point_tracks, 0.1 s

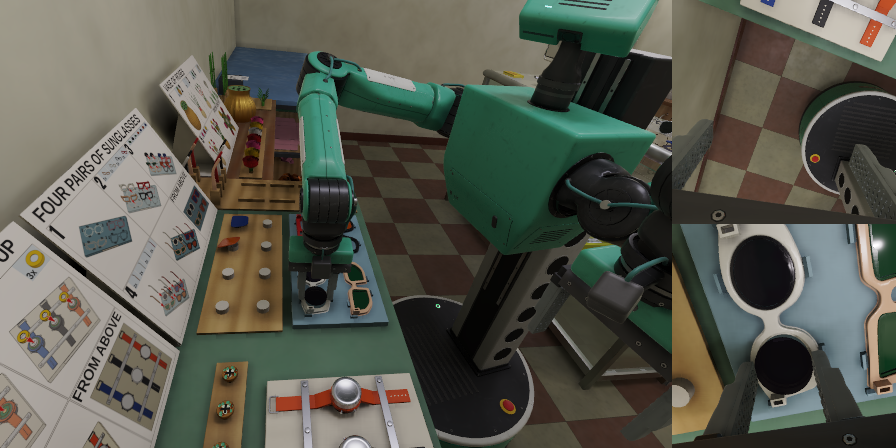R -39 133 685, -11 82 57, 99 4 13, 44. L 257 150 365, -11 82 57, -30 -57 76, 110. Base. Camera 524, 11 -82 -57
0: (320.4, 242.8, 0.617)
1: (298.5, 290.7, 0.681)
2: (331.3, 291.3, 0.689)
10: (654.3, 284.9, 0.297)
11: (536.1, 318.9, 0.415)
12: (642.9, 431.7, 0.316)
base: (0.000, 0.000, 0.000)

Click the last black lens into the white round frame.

0: (320.2, 244.9, 0.620)
1: (300.4, 292.5, 0.684)
2: (329.1, 293.0, 0.692)
10: (654.6, 284.8, 0.297)
11: (536.3, 318.9, 0.415)
12: (643.2, 431.7, 0.315)
